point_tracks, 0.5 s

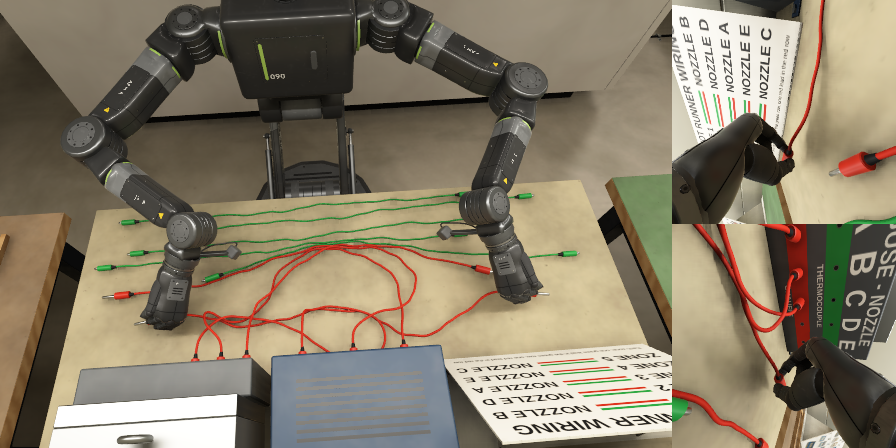R -367 195 865, -65 47 60, 19 86 -47, 2, tips 15 34 124, 17 59 126, 6 44 66, -10 40 58, -21 40 53. L 393 140 870, 69 40 60, 11 -88 46, 1, tips 15 -36 124, 15 -60 126, 6 -44 64, -10 -41 57, -22 -40 52. Base. Camera 887, -2 -47 -88
0: (183.4, 296.0, 0.794)
1: (158.3, 311.9, 0.870)
2: (158.2, 322.2, 0.860)
3: (0.015, 0.034, 0.124)
4: (0.017, 0.059, 0.126)
5: (0.006, 0.044, 0.066)
6: (-0.010, 0.040, 0.058)
7: (-0.021, 0.040, 0.053)
10: (497.2, 270.8, 0.797)
11: (522.7, 285.1, 0.875)
12: (523.7, 294.9, 0.865)
13: (0.015, -0.036, 0.124)
14: (0.015, -0.060, 0.126)
15: (0.006, -0.044, 0.064)
16: (-0.010, -0.041, 0.057)
17: (-0.022, -0.040, 0.052)
base: (0.000, 0.000, 0.000)

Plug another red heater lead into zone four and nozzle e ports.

0: (168.9, 274.5, 0.785)
1: (150.6, 306.5, 0.854)
2: (154.3, 314.5, 0.846)
3: (0.017, 0.050, 0.119)
4: (0.019, 0.042, 0.119)
5: (0.006, 0.045, 0.063)
6: (-0.010, 0.043, 0.056)
7: (-0.021, 0.041, 0.051)
10: (442.2, 252.8, 0.786)
11: (468.2, 282.6, 0.856)
12: (464.9, 290.9, 0.848)
13: (0.019, -0.063, 0.112)
14: (0.021, -0.031, 0.113)
15: (0.006, -0.045, 0.063)
16: (-0.010, -0.042, 0.056)
17: (-0.022, -0.041, 0.051)
